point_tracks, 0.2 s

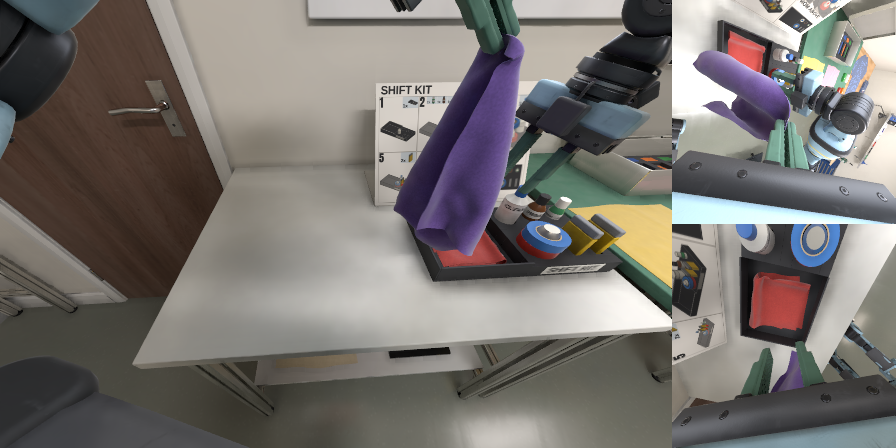R 287 -74 356, -20 68 70, 46 70 -54, 32. L 150 -179 209, 70 49 51, 71 -54 -45, 3. Base. Head 14 43. Camera 387, 0 -73 -68
0: (591.4, 94.7, 0.271)
1: (501.2, 167.4, 0.370)
2: (530.9, 186.7, 0.342)
10: (435.1, -139.8, 0.147)
11: (509.1, 19.1, 0.204)
12: (483.8, 41.8, 0.214)
base: (0.000, 0.000, 0.000)
head: (0.244, 0.751)

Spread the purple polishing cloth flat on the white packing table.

10: (435.1, -139.9, 0.147)
11: (510.7, 17.5, 0.203)
12: (482.3, 43.1, 0.214)
